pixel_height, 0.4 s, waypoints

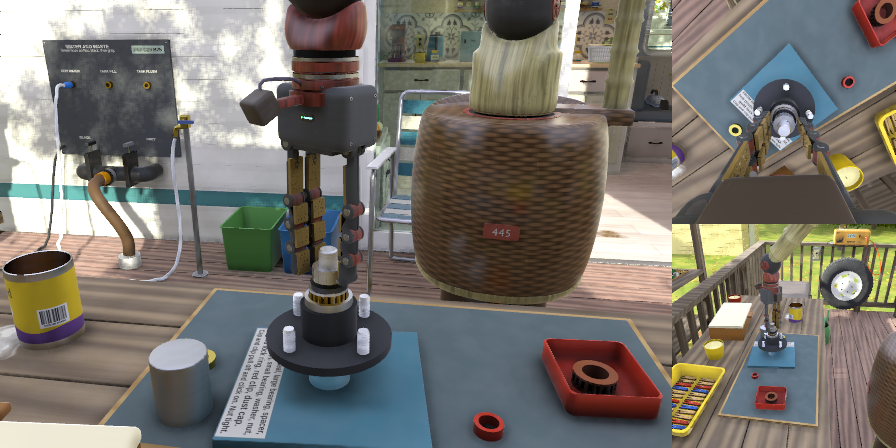R -10 226 527, 0 100 0, 74 0 -67, 43. Camera 400, 0 34 94, 100 1 0

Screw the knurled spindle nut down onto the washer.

R326257173499500500479
